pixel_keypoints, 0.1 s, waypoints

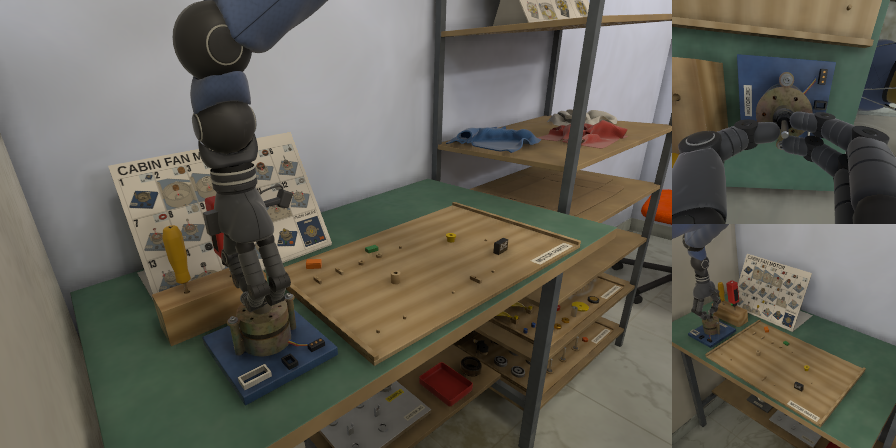R -124 113 626, 7 92 38, 59 27 -76, 6, tips 0 -16 159, 15 16 161, -15 9 159. Base. Camera 445, -7 -92 -39

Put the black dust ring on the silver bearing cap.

R406504502416606499421615506t500502499i500496498m500501500 B499500500
